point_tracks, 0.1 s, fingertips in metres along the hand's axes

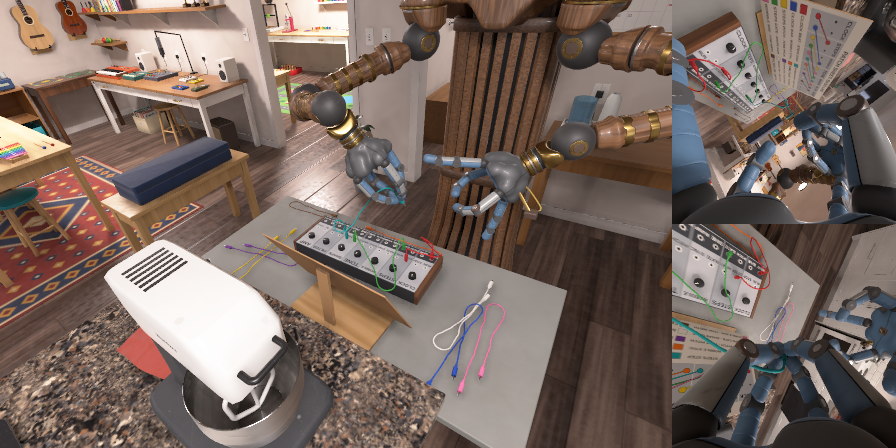R 160 -76 917, 63 68 37, 41 11 -90, 5, tips 0 -11 178, 12 0 178, 0 13 178, -13 0 178. L 303 -58 898, -75 43 50, -17 61 -78, 43, tips 0 31 164, 145 0 158, 0 -31 163, -141 0 162. Base. Camera 879, -9 -80 -59
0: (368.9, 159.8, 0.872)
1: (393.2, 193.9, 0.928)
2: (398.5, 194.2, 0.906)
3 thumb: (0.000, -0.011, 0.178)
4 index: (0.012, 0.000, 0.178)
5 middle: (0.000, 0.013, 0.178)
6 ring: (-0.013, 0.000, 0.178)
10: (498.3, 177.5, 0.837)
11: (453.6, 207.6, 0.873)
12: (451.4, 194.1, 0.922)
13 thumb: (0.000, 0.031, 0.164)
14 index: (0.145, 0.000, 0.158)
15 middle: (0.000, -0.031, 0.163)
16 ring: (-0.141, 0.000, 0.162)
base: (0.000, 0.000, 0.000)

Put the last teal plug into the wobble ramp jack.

0: (361.5, 165.6, 0.885)
1: (384.2, 200.1, 0.941)
2: (388.8, 200.2, 0.924)
3 thumb: (0.000, 0.019, 0.156)
4 index: (-0.029, 0.001, 0.142)
5 middle: (0.000, -0.028, 0.144)
6 ring: (0.031, 0.001, 0.141)
10: (499.3, 181.5, 0.849)
11: (457.8, 214.2, 0.889)
12: (454.1, 199.1, 0.936)
13 thumb: (0.000, 0.031, 0.163)
14 index: (0.146, 0.000, 0.157)
16 ring: (-0.145, 0.000, 0.158)
